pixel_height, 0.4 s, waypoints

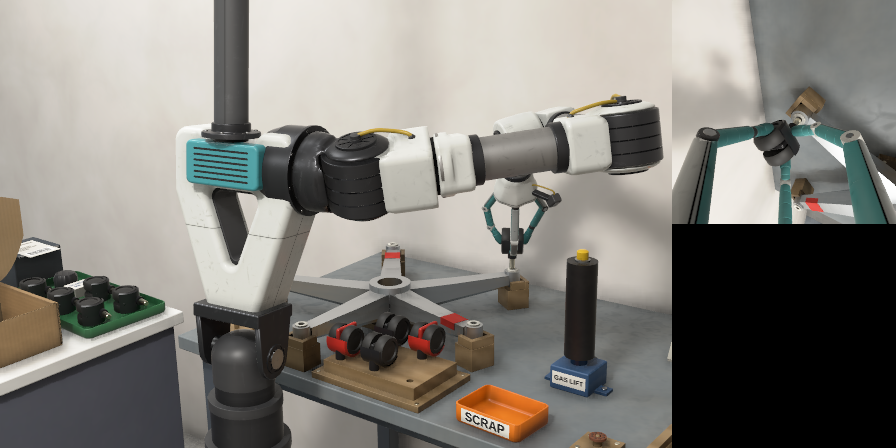R 338 596 1871, 8 86 51, -93 25 -28, 32, tips 0 -23 199, 14 10 198, -23 16 199. Base. Camera 727, -1 28 96, 100 4 0

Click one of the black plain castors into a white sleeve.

R513246125500500500486t500521493i477488491m528478488 B500500500
